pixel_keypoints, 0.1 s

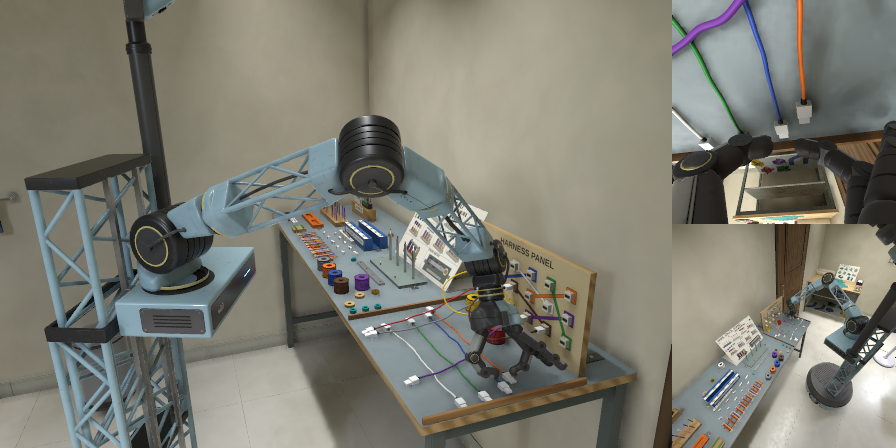R 394 354 1147, 13 98 -13, 99 -12 7, 25, tips 0 -25 158, 30 125 157, 0 23 160, -30 124 157. Base. Camera 719, -4 -96 -29

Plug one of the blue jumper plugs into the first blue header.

R657661502655741501677735502t500500500i500500501m500500500r500500500 B500500500
